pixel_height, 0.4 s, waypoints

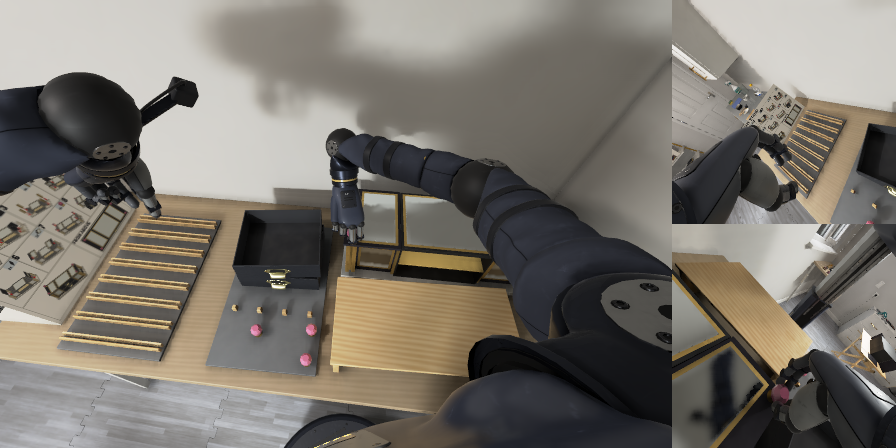R 42 622 464, -1 99 10, 15 10 -98, 20, tips 15 30 123, 23 66 125, 6 66 125, -10 40 64, -21 39 58. L -296 352 315, 0 100 -1, 82 0 -57, 29, tips 15 -25 124, 24 -68 125, 7 -69 125, -10 -40 66, -21 -39 60. Base. Head -25 52. Camera 826, 0 79 62, 100 0 0

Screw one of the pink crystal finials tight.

R352230204500607500484t504529488i498484495m500485493r500500496l500500496 L145202475500500500501t500500500i500500500m500500500r500500500l500500500 B500500500
